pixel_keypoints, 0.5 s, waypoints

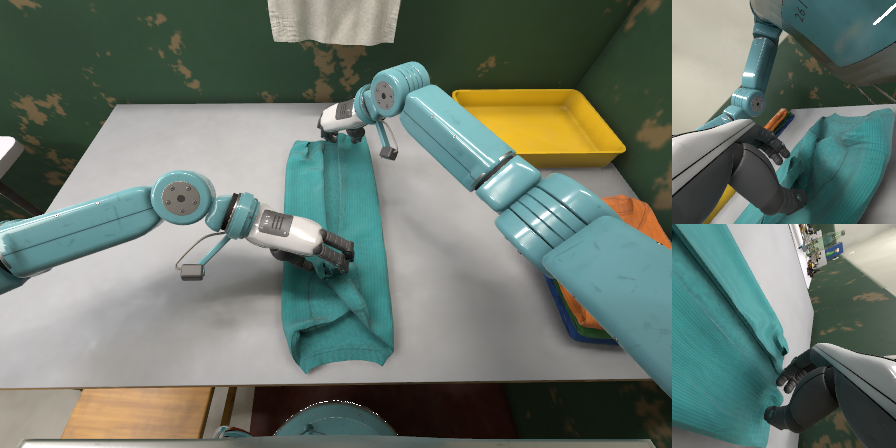R 18 -192 656, 13 9 99, -97 -18 14, 31, tips 15 24 125, 21 70 126, 4 70 125. L -17 65 471, 43 50 75, -89 10 45, 48, tips 15 -15 124, 21 -78 126, 4 -78 125. Base. Head 0 56. Camera 472, 0 -56 -83

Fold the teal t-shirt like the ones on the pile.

R500329490520370491494364492t500500500i500501500m500499500 L445499484471557485506554489t500501500i500500500m500500500 B500500500 E500500
